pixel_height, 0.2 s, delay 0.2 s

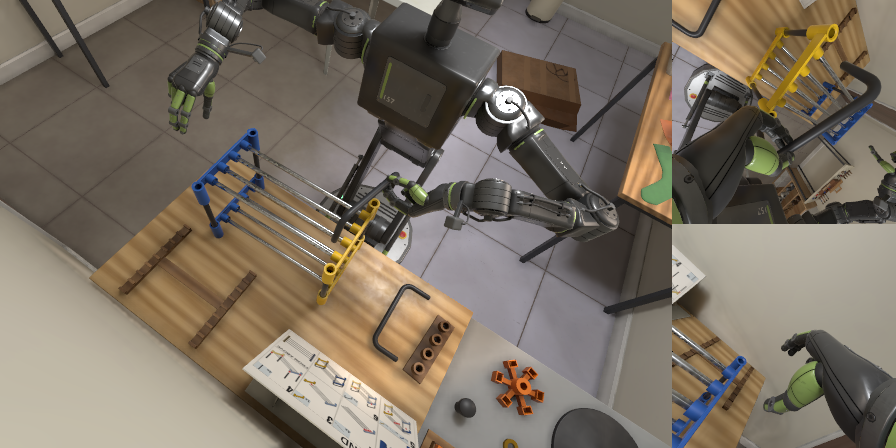R -259 638 579, -24 90 -36, -35 -42 -84, 82, tips 15 -1 125, 24 95 126, 6 95 126, -10 40 66, -22 39 59. L 198 653 446, -76 6 65, 9 -97 20, 10, tips 15 -34 124, 23 -60 125, 5 -59 125, -10 -43 56, -22 -42 51. Base. Camera 1037, 10 89 45, 99 -11 0

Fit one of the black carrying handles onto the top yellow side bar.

R193119399500500500501t499499500i500500500m500500500r500500499l500500500 L376195385519483488490t502476491i498513495m500510496r500500500l501501501 B500500500
